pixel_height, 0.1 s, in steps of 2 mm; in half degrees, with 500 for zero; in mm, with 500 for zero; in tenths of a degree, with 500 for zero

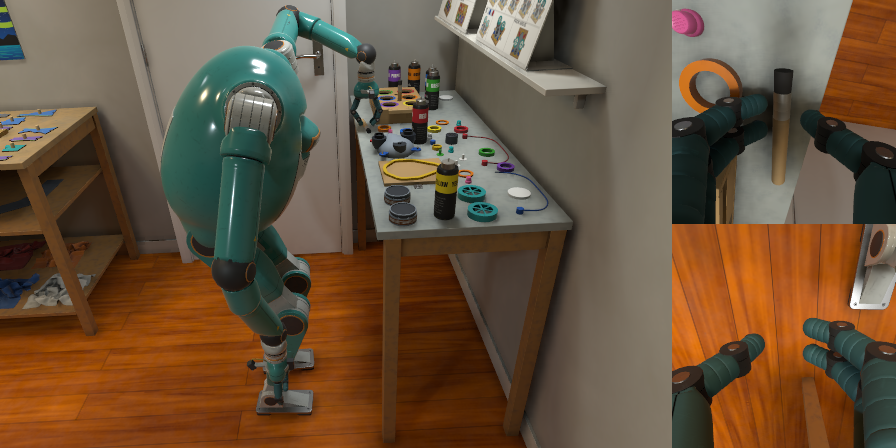R -207 1121 943, -1 100 -1, -3 1 100, 30, tips 0 -24 145, 12 23 147, -12 23 147. L 87 579 1701, 0 100 0, -99 0 -15, 25, tips 0 22 145, 12 -21 147, -12 -20 146. Base. Camera 1435, -2 51 86, 100 4 0

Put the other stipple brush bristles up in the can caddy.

R280392157500500500499t500500500i500500500m500500500 L366123422500500500495t500496500i500504500m500503500 B500500500
